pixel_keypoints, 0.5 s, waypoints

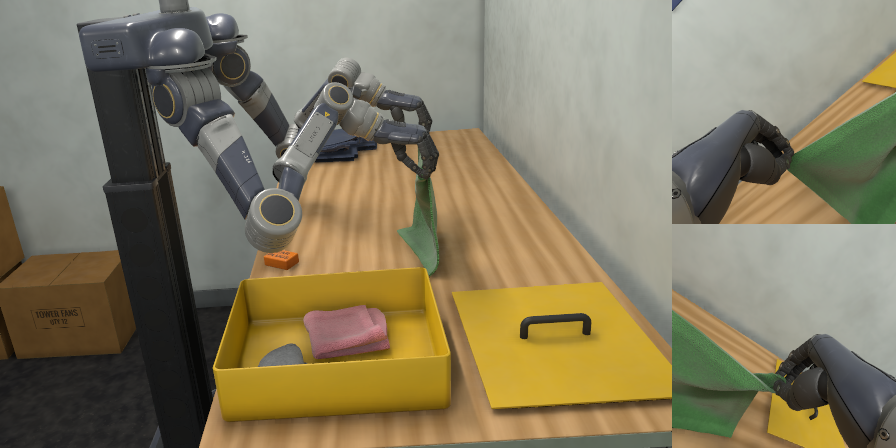R 184 -112 1306, 42 85 32, 91 -36 -21, 0, tips 16 41 123, 20 55 125, 4 53 125, -12 49 122, -28 51 110. L 203 -210 1517, 40 87 29, -90 31 32, 0, tips 14 -47 121, 21 -54 125, 4 -52 124, -13 -50 122, -27 -52 109. Base. Camera 639, -8 -92 -38

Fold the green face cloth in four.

R585367511601445510610440510t501513495i500492497m500498499r500500500l500500500 L580322507593392508603385506t502494497i499507497m500501499r500500500l500499500 B500500500
